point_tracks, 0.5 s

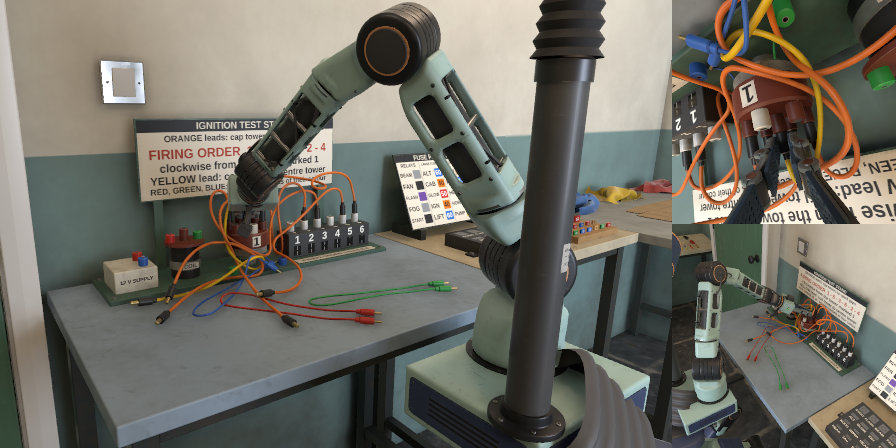R -204 -29 1186, -25 22 94, -96 4 -26, 14. Base. Camera 387, 2 -97 -23
0: (250.0, 196.2, 1.072)
1: (252.5, 209.9, 1.190)
2: (237.6, 210.4, 1.181)
base: (0.000, 0.000, 0.000)

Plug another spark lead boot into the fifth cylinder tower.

0: (250.6, 193.1, 1.061)
1: (256.4, 207.2, 1.181)
2: (234.6, 207.8, 1.168)
